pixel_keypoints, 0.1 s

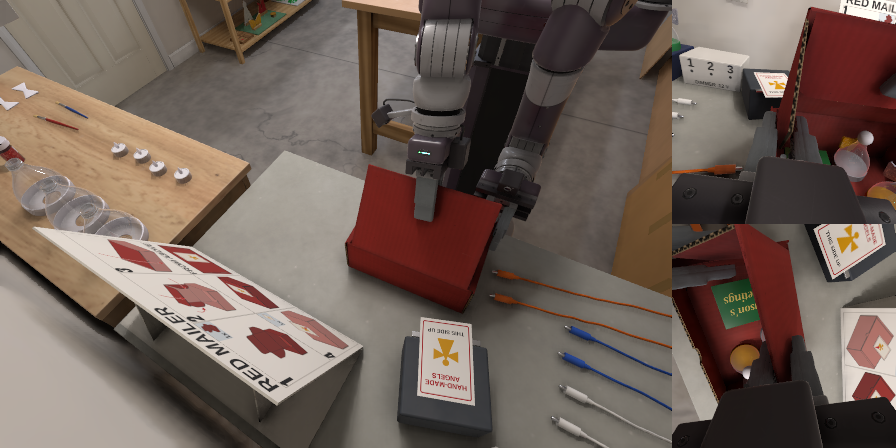R 142 -25 549, 3 85 53, -48 48 -73, 17. L 248 23 578, -50 77 -40, -85 -37 38, 17. Base. Camera 615, -8 -59 -80

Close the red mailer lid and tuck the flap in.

R598366503592470500586484506 L671440500637513500660525500 B500500500
